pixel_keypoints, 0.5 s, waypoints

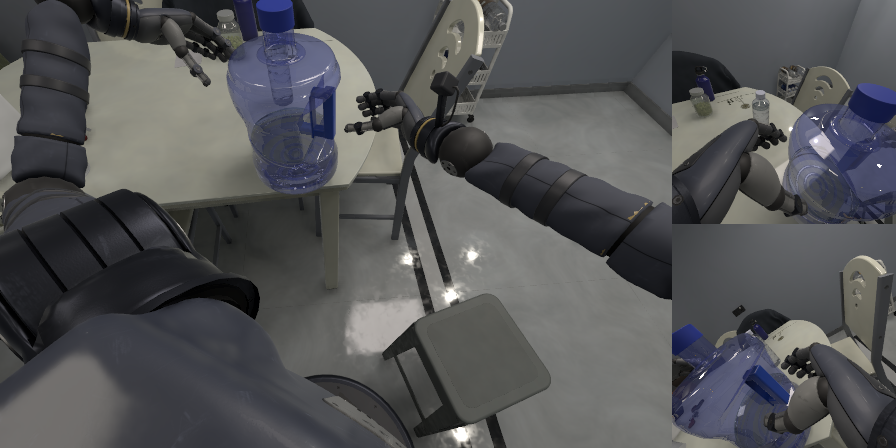R 42 -208 581, -90 -6 43, 30 -79 53, 67, tips 15 6 125, 21 88 126, 4 88 125, -12 89 122, -28 90 109. L -228 -308 589, 65 56 52, -25 80 -54, 87, tips 15 5 124, 23 -94 126, 5 -99 126, -12 -99 121, -28 -99 105. Camera 1314, 0 -57 -82

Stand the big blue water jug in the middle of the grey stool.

R585326500514358497527314503t500500500i500500500m500500500r500500500l500500500 L291141318369243352376203360t501491502i497500500m499502499r500503500l500502501
